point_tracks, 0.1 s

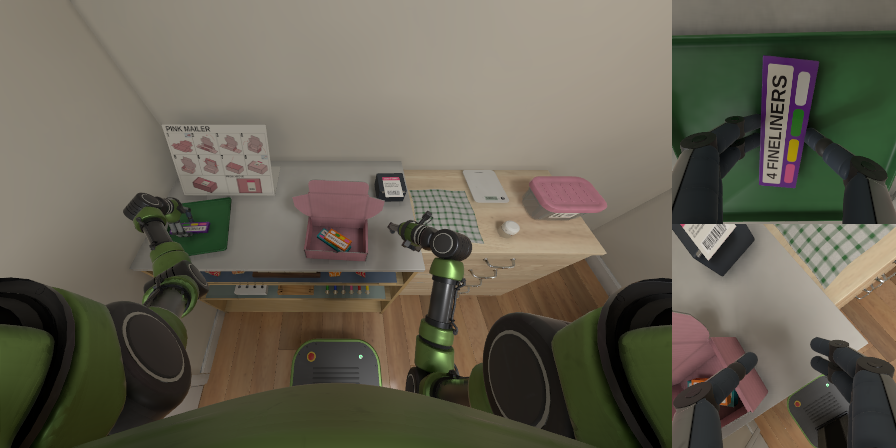R 231 46 783, 2 15 99, 82 57 -11, 58, tips 0 -38 145, 12 37 146, -12 37 147. L -610 12 930, 0 54 84, -6 -84 54, 43, tips 0 29 144, 12 -31 146, -12 -31 146. Base. Head 0 57. Camera 1670, 0 -54 -84
0: (412.1, 232.6, 0.664)
1: (391.8, 230.0, 0.787)
2: (410.7, 242.7, 0.779)
3: (0.000, -0.038, 0.145)
4: (0.012, 0.037, 0.146)
5: (-0.012, 0.037, 0.147)
10: (170.2, 208.6, 0.829)
11: (190.2, 219.6, 0.947)
12: (185.8, 232.3, 0.913)
13: (0.000, 0.029, 0.144)
14: (0.012, -0.031, 0.146)
15: (-0.012, -0.031, 0.146)
base: (0.000, 0.000, 0.000)
head: (0.001, 1.000)

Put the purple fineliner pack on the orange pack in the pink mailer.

0: (412.1, 232.6, 0.664)
1: (391.8, 229.9, 0.787)
2: (410.7, 242.7, 0.779)
10: (170.3, 208.8, 0.830)
11: (189.8, 221.1, 0.944)
12: (186.5, 230.8, 0.918)
13: (0.000, 0.018, 0.141)
14: (0.012, -0.020, 0.144)
15: (-0.012, -0.022, 0.144)
head: (0.003, 1.000)
